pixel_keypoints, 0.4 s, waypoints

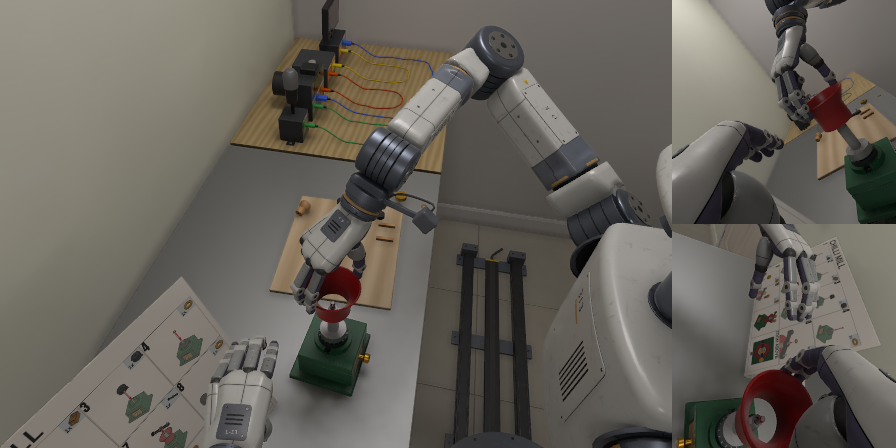R -3 99 750, 0 69 72, -81 43 -41, 81, tips 15 1 124, 24 98 125, 6 95 125, -10 43 56, -22 42 51. L -96 229 657, 4 15 99, -5 99 -15, 96, tips 15 12 123, 21 -106 124, 4 -106 125, -13 -107 122, -28 -104 102. Base. Camera 835, 0 -69 -72

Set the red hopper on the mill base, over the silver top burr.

R497551554518601543476640553t501516500i499490502m500493500r500500500l501499501 L410776500
